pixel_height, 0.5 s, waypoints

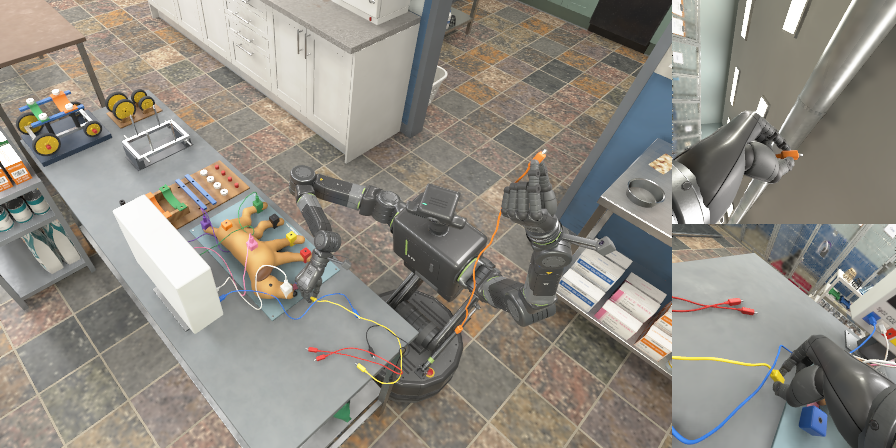R -21 1403 846, 6 99 -9, -67 -3 -74, 2, tips 15 33 124, 16 57 125, 7 45 63, -10 43 56, -22 42 50. L 361 516 577, -20 -85 49, 70 23 68, 1, tips 14 -35 124, 17 -56 126, 7 -45 63, -10 -43 56, -22 -41 51. Base. Camera 1446, 3 76 65, 100 -5 0

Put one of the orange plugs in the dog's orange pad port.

R312301024518501516498t501508498i501491497r500500500l500500500 L535166931500500500499t504475490i504526488m500500500r500500500l501501501 B500500500
